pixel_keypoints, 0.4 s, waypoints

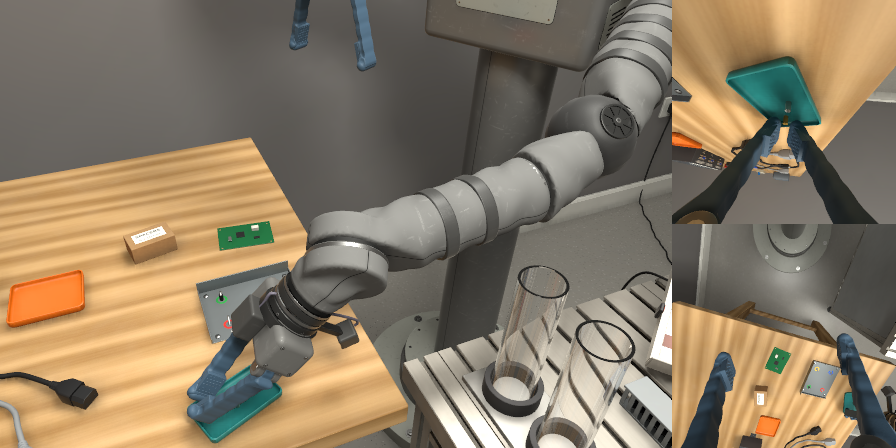R -7 -262 828, 1 81 59, 74 39 -54, 124. L -151 203 627, -65 69 33, 21 58 -79, 10. Camera 561, 0 -81 -59

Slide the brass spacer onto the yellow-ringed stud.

L432670506369777511369755498
